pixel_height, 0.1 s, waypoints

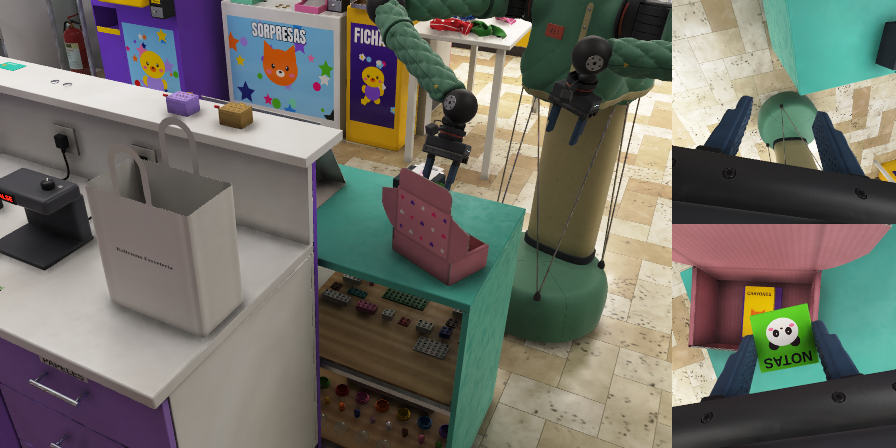R 256 820 1510, -28 88 -38, -80 0 59, 54. L 560 679 1519, -11 98 14, -61 -18 77, 60. Base. Camera 996, 0 53 85, 100 0 0

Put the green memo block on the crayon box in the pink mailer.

R440218113500527500490 L561132317498500501500 B499501500
